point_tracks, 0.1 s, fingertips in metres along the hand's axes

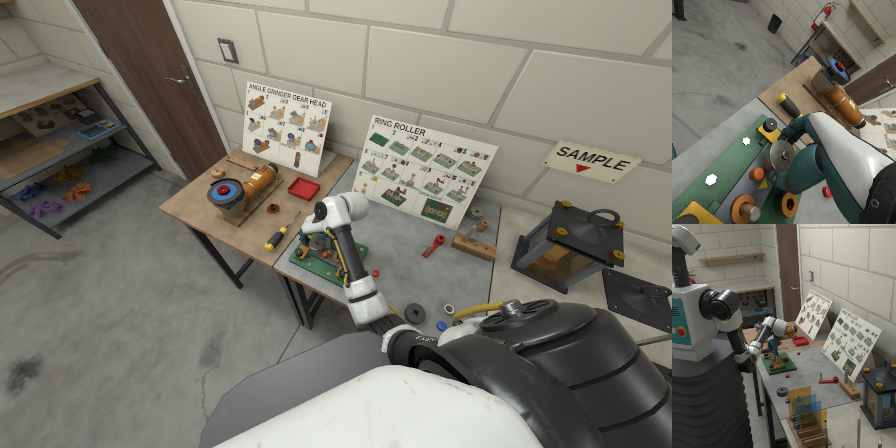R -63 64 762, 2 61 79, -95 -23 20, 42, tips 15 17 124, 24 73 125, 6 74 126, -10 43 56, -22 41 51. Base. Head -22 52. Camera 701, 0 -61 -79
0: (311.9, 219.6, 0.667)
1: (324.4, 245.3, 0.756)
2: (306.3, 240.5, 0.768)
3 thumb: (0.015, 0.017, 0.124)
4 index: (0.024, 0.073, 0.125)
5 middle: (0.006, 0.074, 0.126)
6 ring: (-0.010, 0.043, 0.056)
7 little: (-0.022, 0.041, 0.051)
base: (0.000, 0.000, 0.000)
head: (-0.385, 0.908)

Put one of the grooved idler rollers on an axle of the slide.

0: (311.8, 219.8, 0.668)
1: (322.1, 244.9, 0.758)
2: (308.4, 241.2, 0.768)
3 thumb: (0.016, 0.041, 0.119)
4 index: (0.023, 0.062, 0.124)
5 middle: (0.006, 0.062, 0.122)
6 ring: (-0.010, 0.044, 0.056)
7 little: (-0.021, 0.041, 0.052)
